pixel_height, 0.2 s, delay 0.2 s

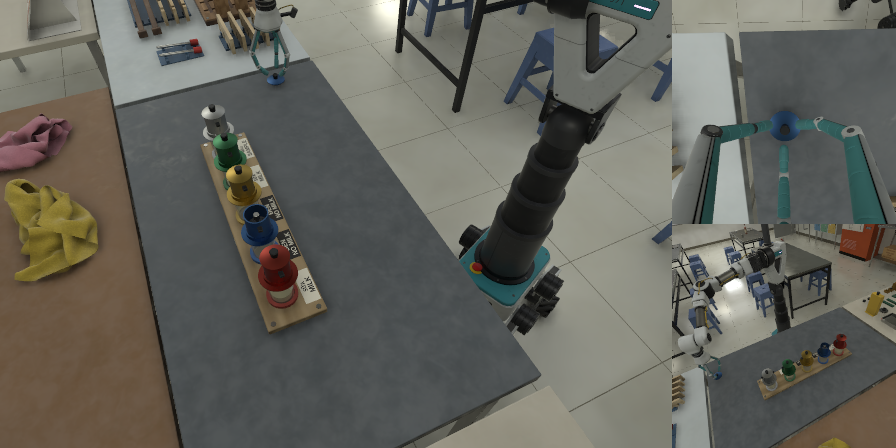R -210 818 1285, 0 100 0, -13 0 -99, 40, tips 0 -26 199, 24 13 199, -23 13 199. Base. Camera 860, -1 78 62, 100 2 0

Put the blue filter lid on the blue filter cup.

R274074025500500500470t500514500i488493500m513493500 B500500500
